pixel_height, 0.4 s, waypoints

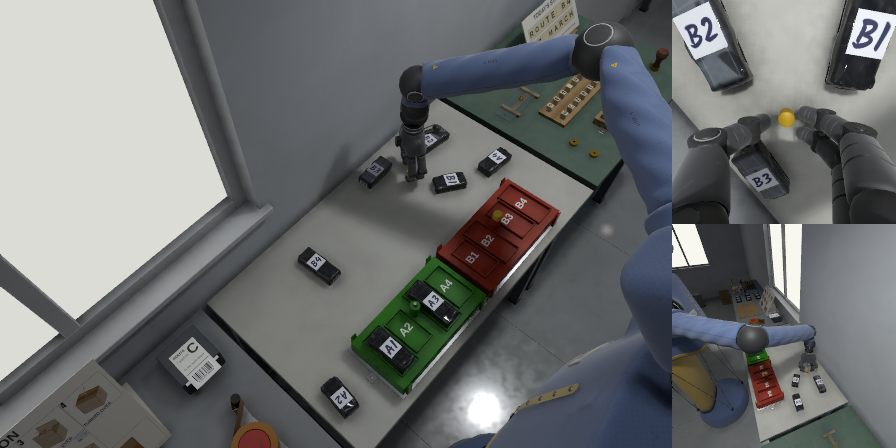R 148 1368 1066, 0 100 1, 28 1 -96, 34, tips 0 -29 176, 15 28 179, -15 28 178. Base. Camera 1402, -5 84 54, 100 6 0

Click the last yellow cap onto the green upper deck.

R408168024500500500485t500507500i500491499m500492499 B500500500
